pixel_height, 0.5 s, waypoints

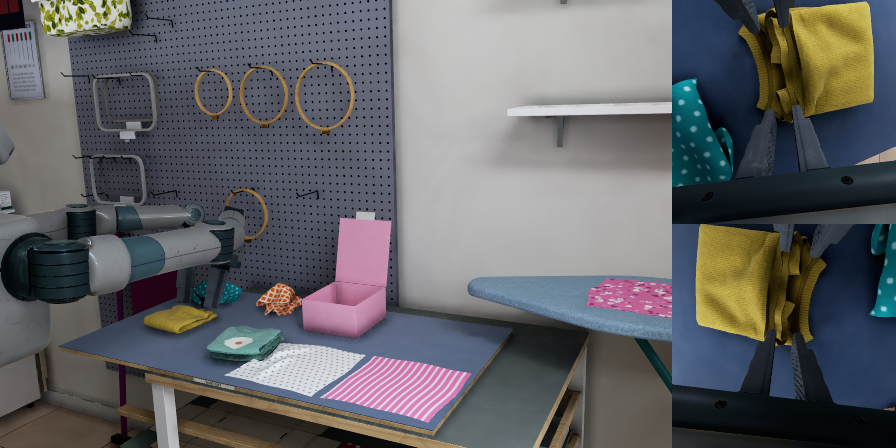R -395 601 1877, -27 93 -25, 48 36 80, 20. L -490 602 1937, -9 93 -35, -51 -35 -79, 20. Base. Camera 657, -1 20 98, 100 4 0

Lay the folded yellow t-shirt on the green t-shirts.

R214288106513501490500 L181284102516498493503 B500500500
